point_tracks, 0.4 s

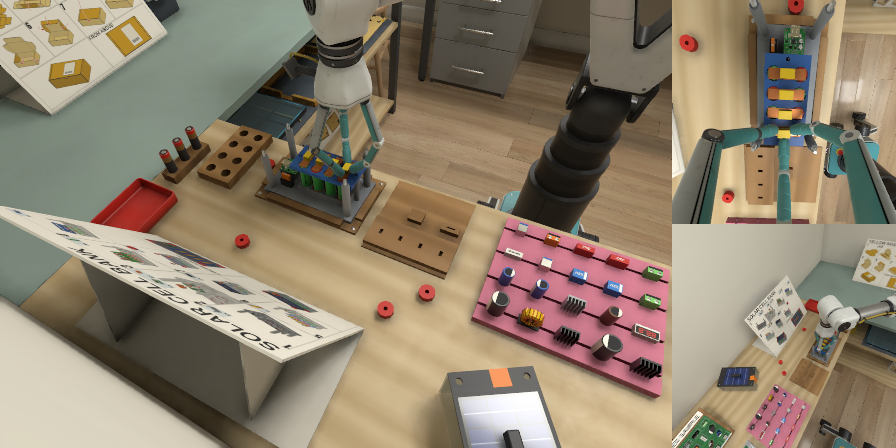R 21 -99 697, 7 60 79, 83 -48 29, 13, tips 0 -15 199, 14 8 199, -7 4 197. Base. Camera 1409, -7 -60 -79
0: (343.4, 107.4, 0.601)
1: (339.3, 169.7, 0.692)
2: (355.2, 161.1, 0.701)
3: (0.000, -0.015, 0.199)
4: (0.014, 0.008, 0.199)
5: (-0.007, 0.004, 0.197)
base: (0.000, 0.000, 0.000)

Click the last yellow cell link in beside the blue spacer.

0: (343.9, 110.0, 0.605)
1: (343.0, 169.8, 0.697)
2: (352.6, 164.9, 0.703)
3: (0.000, -0.009, 0.198)
4: (0.008, 0.000, 0.196)
5: (-0.006, 0.003, 0.196)
